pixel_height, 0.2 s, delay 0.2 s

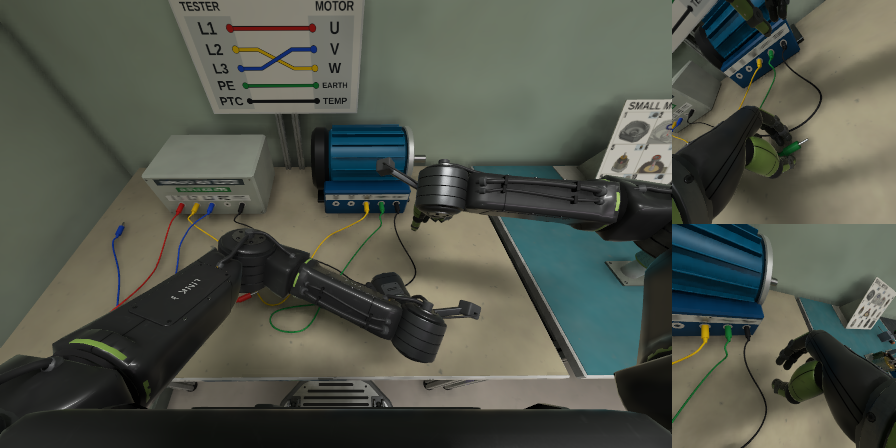R 193 442 357, -6 100 5, 62 0 78, 21, tips 15 28 124, 24 65 125, 6 65 125, -10 40 66, -21 39 60. L 124 564 211, 5 100 5, 18 4 -98, 21, tips 15 -29 125, 23 -65 125, 6 -64 125, -10 -40 66, -21 -39 60. Base. Head 0 52. Camera 585, 0 79 62, 100 0 0

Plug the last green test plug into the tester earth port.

R418220143t500500500i500500500m500500500r500500500l500501500 L387302013500500500499i500500500m500500500r500500500l500500501 B500500500
